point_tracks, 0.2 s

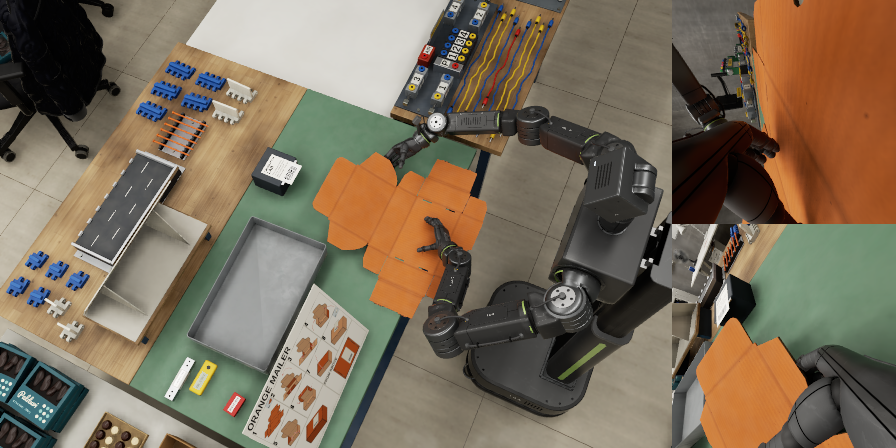R 176 -187 2014, -50 82 -27, -57 -8 82, 81, tips 13 -11 103, 17 90 104, 3 90 106, -11 90 102, -24 88 86. L 285 40 1994, -67 0 74, -35 88 -32, 81, tips 7 11 102, 13 -90 103, 3 -90 105, -11 -90 102, -24 -88 86. Base. Camera 1853, -8 -42 -91
0: (407.4, 135.7, 2.046)
1: (400.0, 165.0, 1.973)
2: (379.9, 164.8, 2.055)
3: (0.013, -0.011, 0.103)
4: (0.017, 0.090, 0.104)
5: (0.003, 0.090, 0.106)
6: (-0.011, 0.090, 0.102)
7: (-0.024, 0.088, 0.086)
10: (455.2, 236.3, 1.905)
11: (419.6, 249.7, 1.978)
12: (429.3, 221.7, 2.010)
13: (0.007, 0.011, 0.102)
14: (0.013, -0.090, 0.103)
15: (0.003, -0.090, 0.105)
16: (-0.011, -0.090, 0.102)
17: (-0.024, -0.088, 0.086)
base: (0.000, 0.000, 0.000)

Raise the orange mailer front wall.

0: (410.1, 131.9, 2.022)
1: (407.1, 163.5, 1.952)
2: (383.0, 161.8, 2.024)
3: (0.013, -0.010, 0.103)
4: (0.018, 0.089, 0.105)
5: (0.003, 0.089, 0.106)
10: (454.2, 237.1, 1.911)
11: (418.9, 250.6, 1.984)
12: (428.5, 222.8, 2.016)
13: (0.017, 0.010, 0.103)
14: (0.019, -0.088, 0.104)
15: (0.003, -0.089, 0.106)
